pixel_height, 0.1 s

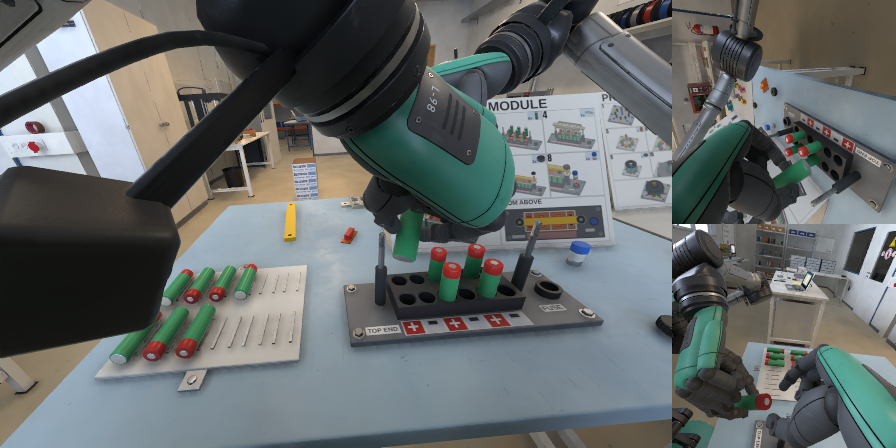R 83 62 245, -29 84 -47, -95 -20 22, 17, tips 15 24 124, 15 69 125, 6 43 74, -10 40 66, -22 39 60. L 63 102 194, 2 70 71, -95 -21 24, 6, tips 15 -32 124, 15 -61 125, 7 -45 62, -10 -42 56, -22 -42 51. Base. Head 9 4. Camera 268, -2 44 90, 100 6 0

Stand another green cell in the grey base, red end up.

R419170205499501500501t500500500i500500500m500500500r500500500l501500499 L410227166500500500494t503474489i505526489m500500500r500500501l500500500 B500500500 E500501
